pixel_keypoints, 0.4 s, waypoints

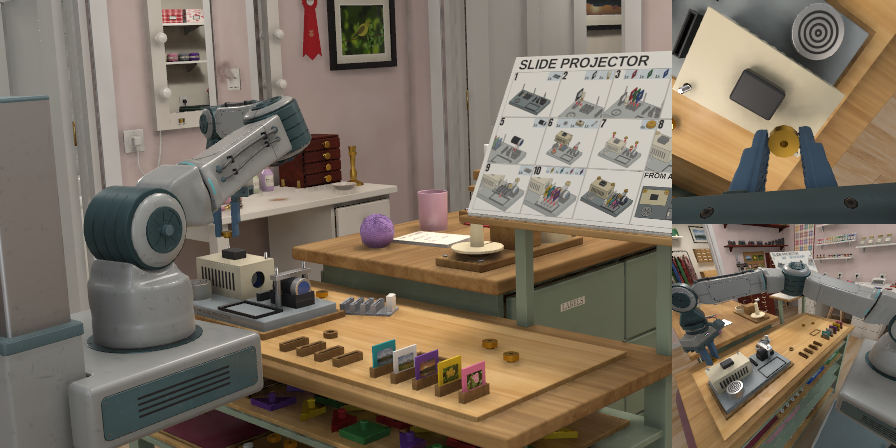R -225 15 2052, 4 99 15, -98 1 18, 25. Base. Camera 505, -5 -98 -17

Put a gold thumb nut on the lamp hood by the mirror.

R388430516400514518384514516 B500500500
